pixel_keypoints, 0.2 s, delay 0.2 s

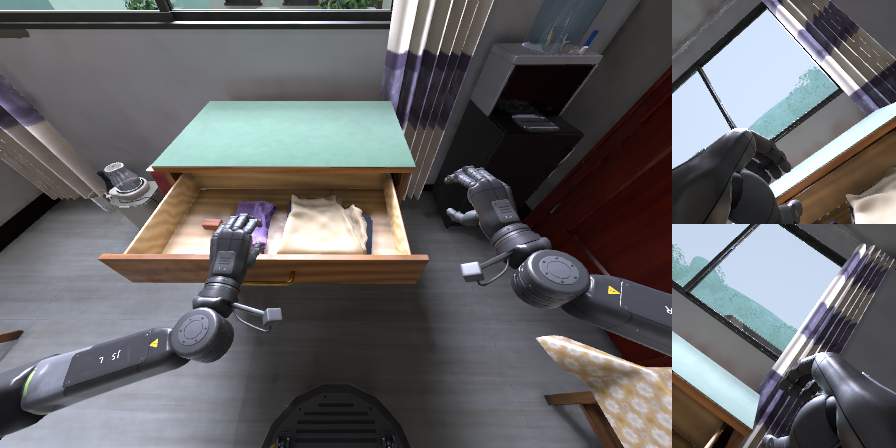R 254 -60 492, -15 -23 96, -11 -96 -25, 54, tips 15 13 124, 21 81 125, 4 81 125, -13 82 121, -27 84 110. L -182 27 516, 4 -25 97, -3 97 25, 33, tips 15 -24 124, 21 -72 125, 4 -72 125, -13 -73 122, -28 -74 109. Base. Head 0 39. Camera 632, 0 -65 -76

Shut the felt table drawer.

R660469499614484501614430498t500500500i500500500m500500500r500499500l500500500 L394594459419563467418535466t500498500i500502500m500502500r500502500l500502500 B500500500
